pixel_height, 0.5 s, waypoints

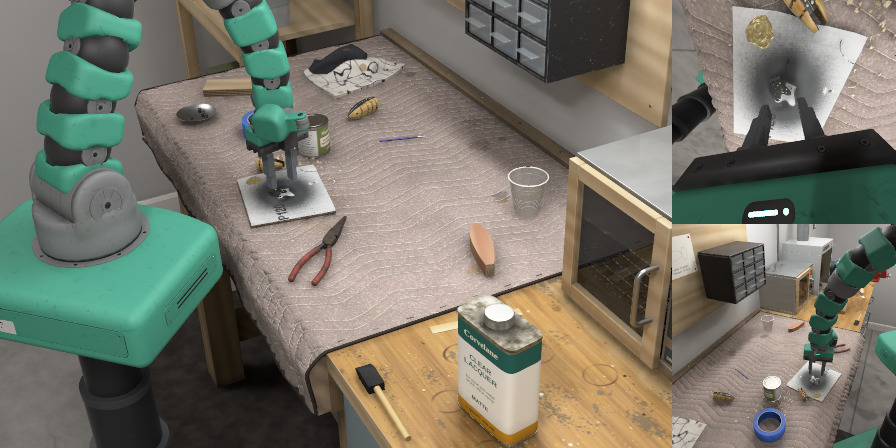R -166 934 1672, 0 100 0, 78 0 63, 37. Camera 980, -4 53 85, 100 7 0

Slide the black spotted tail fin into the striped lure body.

R280190015500527500500
